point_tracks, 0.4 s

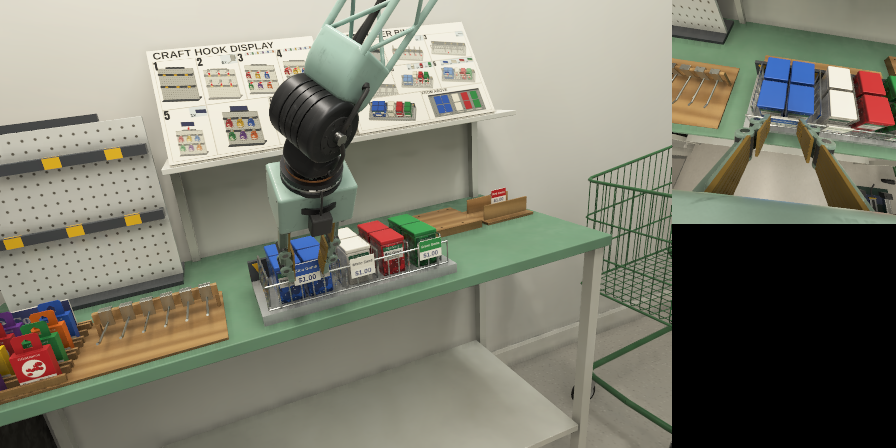R -55 77 774, -8 62 78, 94 -21 27, 53. Base. Camera 425, -12 -94 -32
0: (308.0, 224.4, 0.680)
1: (287.6, 267.9, 0.764)
2: (324.2, 258.8, 0.783)
base: (0.000, 0.000, 0.000)

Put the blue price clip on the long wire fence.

0: (306.9, 226.0, 0.690)
1: (289.2, 268.1, 0.775)
2: (321.0, 260.2, 0.792)
